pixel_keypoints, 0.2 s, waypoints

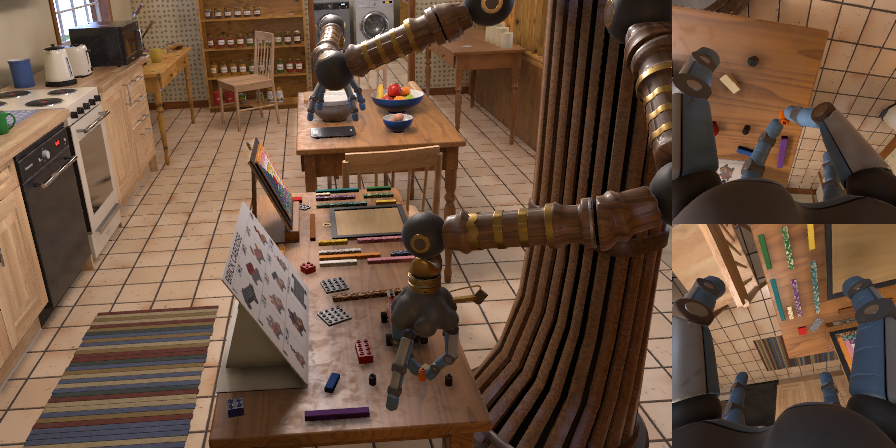R 4 -396 2262, 4 92 39, -83 25 -50, 195, tips 0 -110 179, 109 0 179, 0 109 179, -109 0 179. L 169 279 1241, 4 92 39, 82 19 -54, 10, tips 0 14 178, 116 0 177, 0 -15 178, -119 0 176. Base. Camera 1598, -4 -92 -39

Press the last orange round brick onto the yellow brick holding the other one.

R499279500t500500500i500500500m500500500r500500500 L584612502589694505580690500t500491495i499500500m500515492r500500500 B500500500
